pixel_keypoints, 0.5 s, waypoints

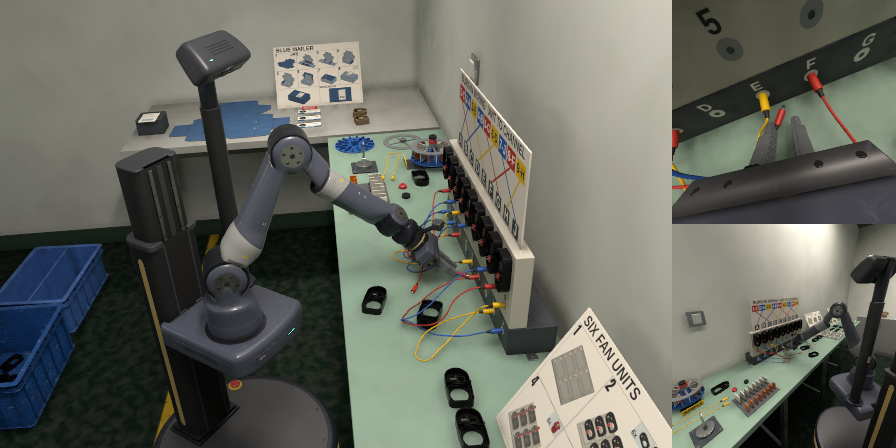R 313 121 1626, 76 59 28, -7 50 -87, 23. Base. Camera 956, -6 -87 -49

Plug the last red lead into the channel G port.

R587532507619562509620578505
